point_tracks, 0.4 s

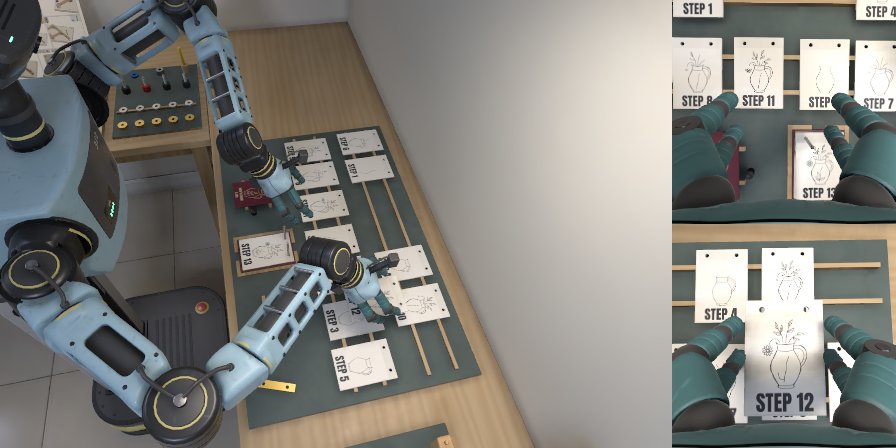R 93 144 900, 50 39 77, 22 80 -55, 74, tips 19 -45 131, 19 45 131, -19 48 131, -19 -47 131. L -89 -58 1007, 43 43 80, 22 80 -55, 85, tips 19 51 131, 19 -50 131, -19 -51 132, -19 51 131. Base. Camera 1711, 5 -57 -82
0: (352.9, 275.2, 0.807)
1: (374.0, 273.0, 0.926)
2: (386.6, 313.7, 0.874)
3: (0.019, -0.045, 0.131)
4: (0.019, 0.045, 0.131)
5: (-0.019, 0.048, 0.131)
6: (-0.019, -0.047, 0.131)
10: (268.0, 170.6, 0.912)
11: (300.8, 215.8, 0.978)
12: (292.7, 180.8, 1.036)
13: (0.019, 0.051, 0.131)
14: (0.019, -0.050, 0.131)
15: (-0.019, -0.051, 0.132)
16: (-0.019, 0.051, 0.131)
base: (0.000, 0.000, 0.000)

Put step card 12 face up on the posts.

0: (302.7, 238.1, 0.825)
1: (325.4, 242.4, 0.947)
2: (334.9, 280.5, 0.895)
4: (0.019, 0.046, 0.131)
5: (-0.019, 0.031, 0.130)
6: (-0.019, -0.032, 0.131)
10: (293.9, 149.9, 0.971)
11: (327.1, 192.2, 1.033)
12: (317.9, 159.6, 1.093)
13: (0.019, 0.052, 0.131)
14: (0.019, -0.052, 0.131)
15: (-0.019, -0.052, 0.131)
